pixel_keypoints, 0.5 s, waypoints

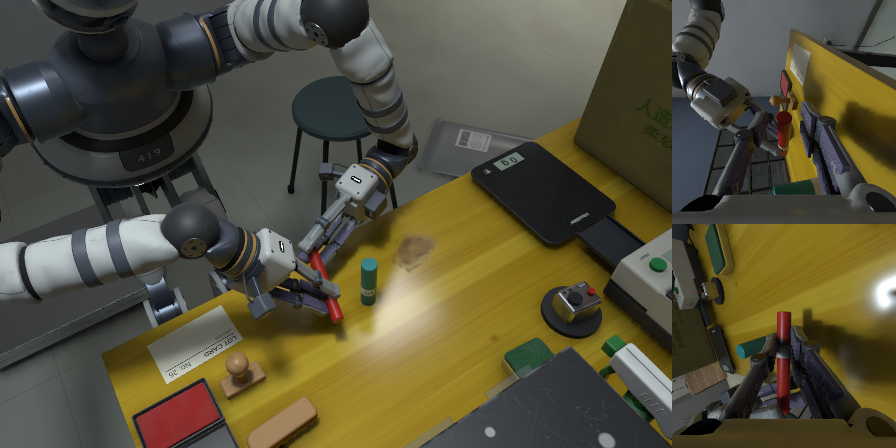R -20 102 816, 67 41 62, -72 56 41, 16. L -36 39 867, -60 73 -31, 12 47 87, 42. Camera 1516, -3 -65 -76

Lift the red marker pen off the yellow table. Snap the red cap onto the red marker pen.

R428550502489598510478609500 L543412519
